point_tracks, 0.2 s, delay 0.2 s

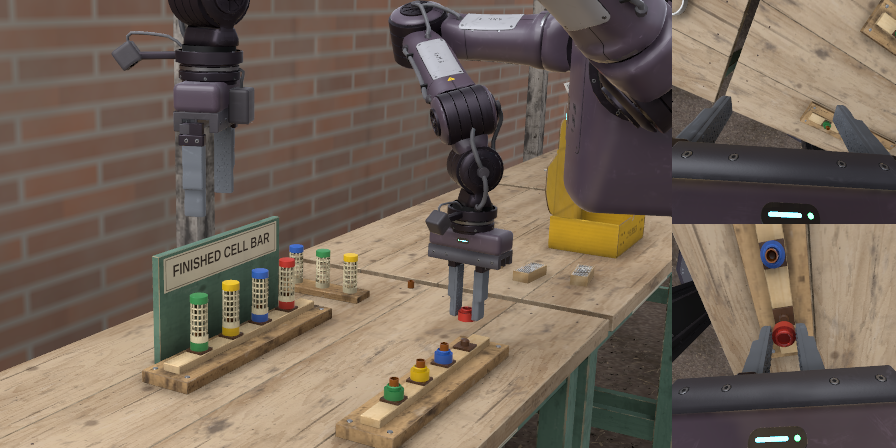R 189 122 1455, -2 97 24, -82 -15 55, 24. L -134 -34 1081, -2 97 24, 13 -23 96, 110. Base. Camera 549, 2 -97 -24
0: (470.4, 227.1, 1.426)
1: (479.7, 310.9, 1.443)
2: (452.2, 304.7, 1.467)
10: (208.6, 79.1, 1.052)
11: (224.0, 180.0, 1.143)
12: (193.1, 204.8, 1.018)
base: (0.000, 0.000, 0.000)

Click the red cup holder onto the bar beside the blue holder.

0: (469.2, 248.1, 1.434)
1: (470.6, 329.5, 1.456)
2: (458.3, 326.6, 1.467)
10: (208.1, 79.2, 1.052)
11: (223.6, 180.1, 1.143)
12: (192.7, 205.0, 1.018)
